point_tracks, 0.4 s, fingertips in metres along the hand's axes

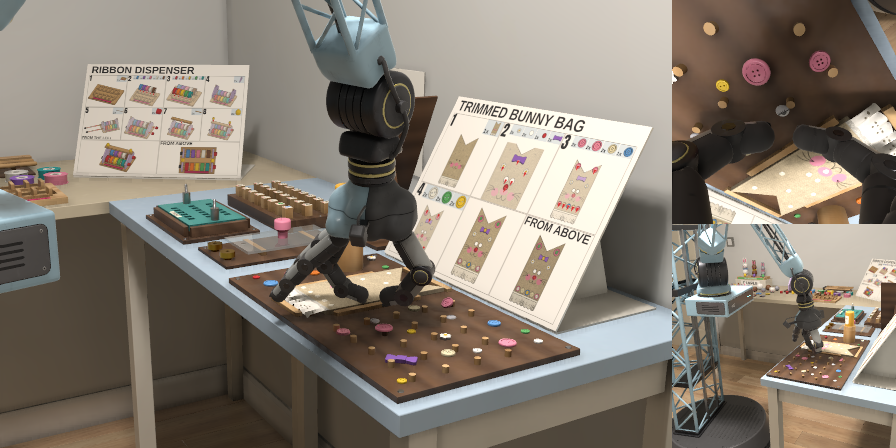R 51 103 1169, 3 91 41, -96 -8 26, 15, tips 0 -20 158, 30 124 157, 0 18 160, -30 125 157. Base. Camera 426, 0 -97 -26
0: (371.6, 217.7, 1.120)
1: (385.7, 300.7, 1.164)
2: (360.5, 298.0, 1.173)
3 thumb: (0.000, -0.020, 0.158)
4 index: (0.030, 0.124, 0.157)
5 middle: (0.000, 0.018, 0.160)
6 ring: (-0.030, 0.125, 0.157)
base: (0.000, 0.000, 0.000)

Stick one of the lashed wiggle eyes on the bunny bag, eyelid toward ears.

0: (373.0, 225.6, 1.123)
1: (386.4, 307.8, 1.168)
2: (360.7, 305.6, 1.175)
4 index: (0.030, 0.125, 0.157)
6 ring: (-0.030, 0.125, 0.156)
